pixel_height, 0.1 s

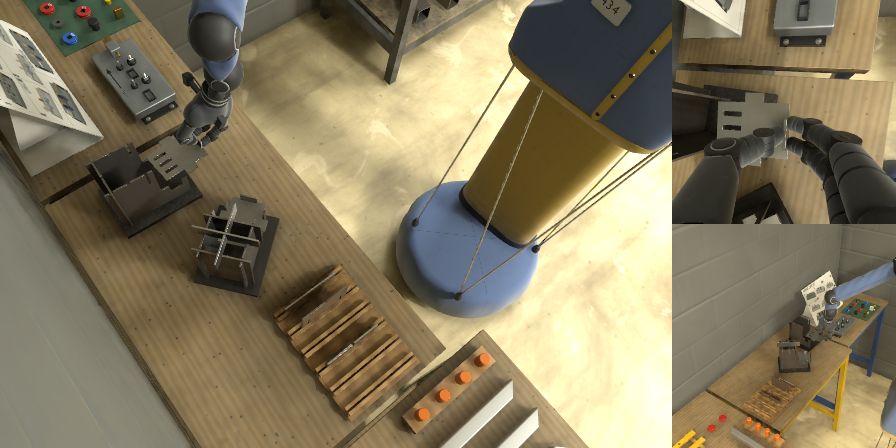R -246 1077 694, -35 94 3, 71 25 66, 0, tips 0 -9 175, 15 11 178, -15 13 178. Base. Camera 1187, 7 91 41, 100 -8 0

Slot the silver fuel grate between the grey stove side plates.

R196137111500503499500t500521488i500484493m500479491
